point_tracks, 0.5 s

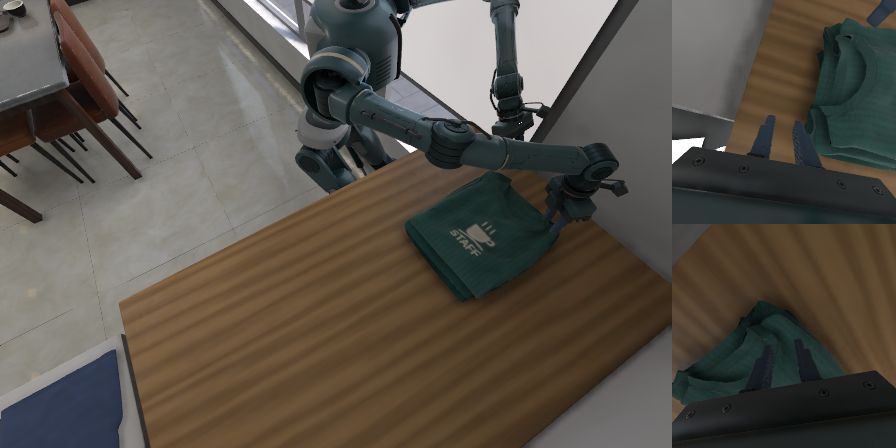R 558 -3 824, 11 60 79, 8 79 -61, 29. L 541 -204 961, 37 80 48, -83 51 -21, 26. Base. Camera 849, -6 -51 -86
0: (573.5, 190.2, 0.729)
1: (546.5, 214.4, 0.839)
2: (555.8, 229.4, 0.810)
10: (510.5, 117.2, 0.903)
11: (509.4, 158.8, 0.956)
12: (520.2, 151.7, 0.965)
base: (0.000, 0.000, 0.000)

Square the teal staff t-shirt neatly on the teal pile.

0: (575.8, 182.6, 0.736)
1: (548.4, 209.7, 0.843)
2: (561.4, 221.5, 0.816)
